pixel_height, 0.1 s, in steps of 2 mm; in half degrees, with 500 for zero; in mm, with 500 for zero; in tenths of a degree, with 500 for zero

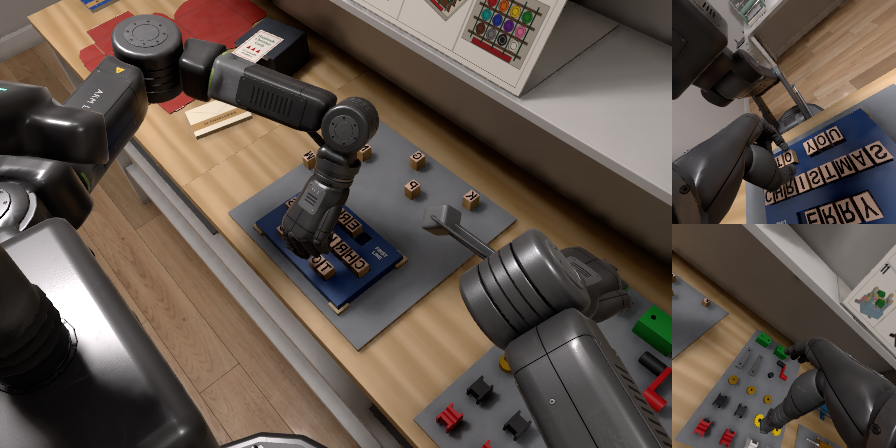R 167 580 299, 0 100 0, 78 0 63, 96, tips 15 -12 123, 21 106 124, 4 106 125, -13 107 122, -28 104 102. L -118 764 544, 4 100 3, 71 -5 70, 12, tips 15 -28 124, 16 -66 126, 6 -45 65, -10 -42 58, -21 -40 52. Base. Camera 1612, -9 79 61, 99 11 0

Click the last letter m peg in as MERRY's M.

R549317516 L311222427499472501499t500500501i500501500m500501507r500500503l500501504
